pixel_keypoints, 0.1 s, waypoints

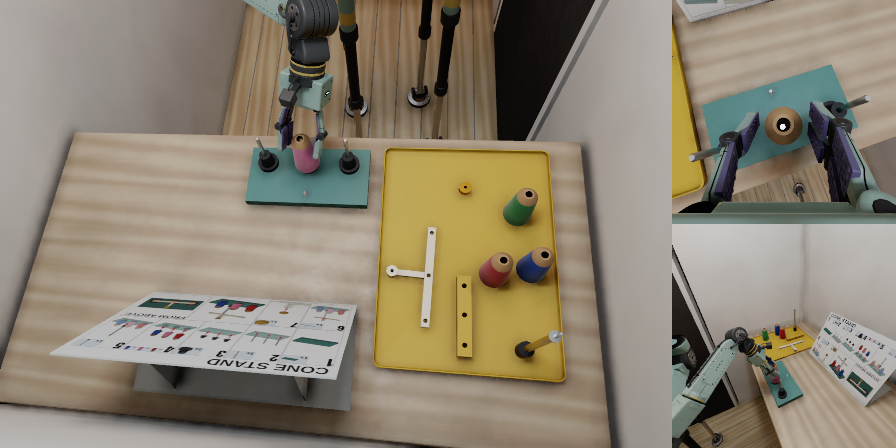R -69 -158 959, -12 76 64, -91 -34 24, 59. Base. Camera 938, -11 -36 -93

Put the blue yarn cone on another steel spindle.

R469294499483389499445370500 B500500500
